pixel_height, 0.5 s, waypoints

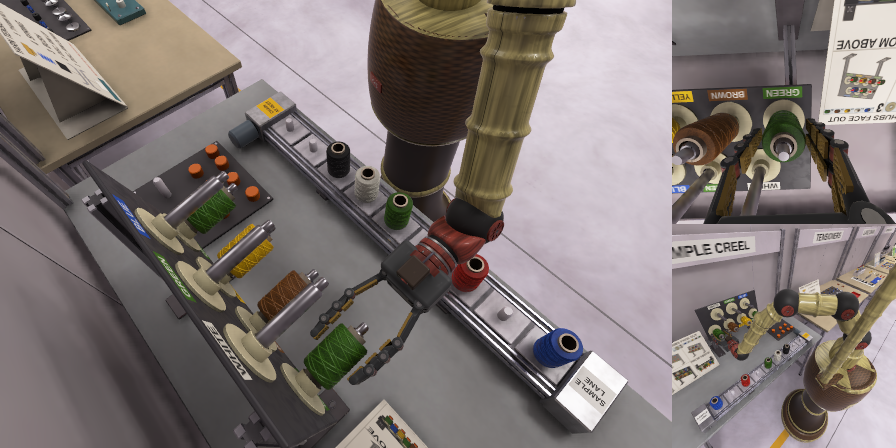R -6 562 122, -73 21 -65, 66 0 -75, 71. Base. Camera 820, -2 86 50, 100 2 0

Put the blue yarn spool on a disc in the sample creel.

R373317270500499499500 B500500500
